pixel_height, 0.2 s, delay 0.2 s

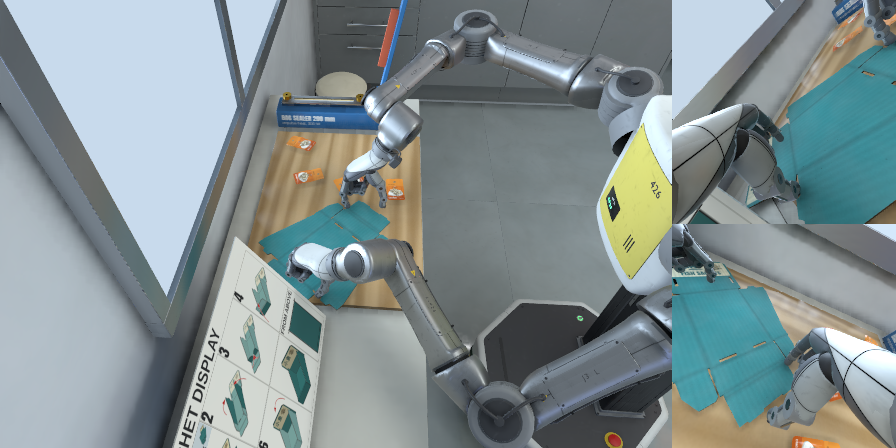R 46 896 825, 13 97 -23, -96 18 21, 48, tips 11 7 134, 16 96 135, 7 47 81, -11 44 71. L -92 896 600, -27 96 0, 77 22 -61, 45, tips 12 -10 134, 16 -95 135, 7 -47 81, -11 -43 71. Base. Camera 932, -2 76 65, 100 3 0

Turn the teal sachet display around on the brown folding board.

R396210035507489497498t500500500i500495500m499500500r500500500 L306277035505495496508t499508500m500501500r500500500 B500500500
